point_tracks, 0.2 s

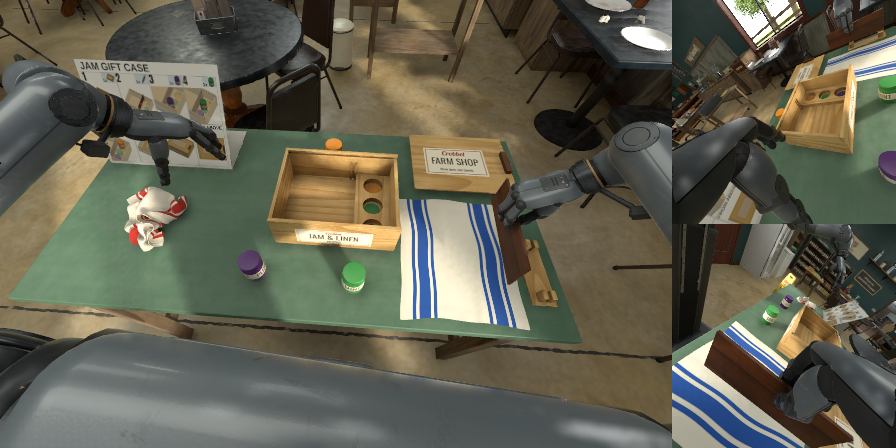R 398 -4 599, 0 54 84, -99 -9 6, 0, tips 17 39 123, 24 55 124, 6 54 124, -14 43 57. L -298 -122 553, 0 53 85, -74 57 -35, 96, tips 17 13 122, 29 -106 123, 6 -107 125, -18 -107 121. Base. Head 8 58. Camera 666, 0 -53 -85
0: (548.6, 186.0, 0.498)
1: (517.0, 221.5, 0.598)
2: (507.8, 220.7, 0.599)
3: (0.017, 0.039, 0.123)
4: (0.024, 0.055, 0.124)
5: (0.006, 0.054, 0.124)
6: (-0.014, 0.043, 0.057)
10: (159.0, 113.3, 0.452)
11: (164.2, 178.5, 0.533)
12: (216.6, 151.1, 0.574)
13: (0.017, 0.013, 0.122)
14: (0.029, -0.106, 0.123)
15: (0.006, -0.107, 0.125)
16: (-0.018, -0.107, 0.121)
base: (0.000, 0.000, 0.000)
head: (0.139, 1.012)

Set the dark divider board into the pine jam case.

0: (516.7, 171.5, 0.500)
1: (490.7, 209.4, 0.600)
2: (481.5, 208.4, 0.601)
3: (0.022, 0.069, 0.108)
4: (0.023, 0.040, 0.118)
5: (0.006, 0.039, 0.116)
6: (-0.013, 0.043, 0.057)
10: (159.0, 113.3, 0.452)
11: (164.3, 178.5, 0.533)
12: (216.7, 151.1, 0.574)
head: (0.137, 1.012)
